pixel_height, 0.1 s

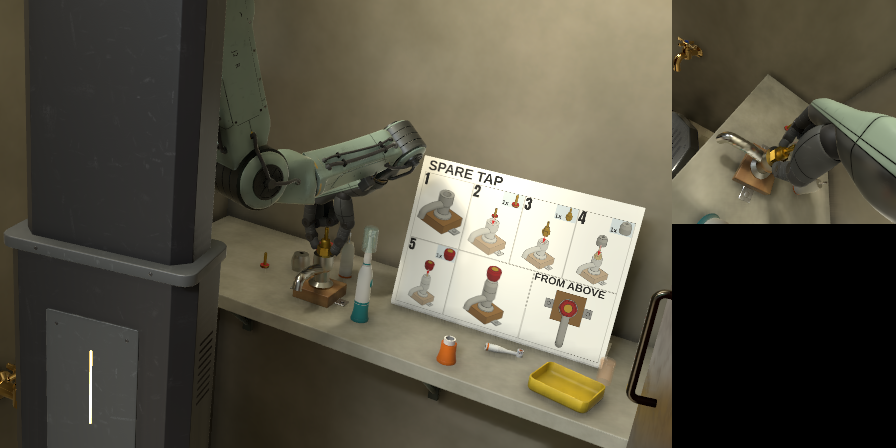R 51 645 1562, -1 100 0, -85 -1 52, 13, tips 17 34 149, 22 77 150, 8 54 76, -13 52 67. Camera 758, 4 36 93, 99 -11 0

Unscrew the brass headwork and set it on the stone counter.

R324242113500502500499t500500500i500502500m500499501r500499501
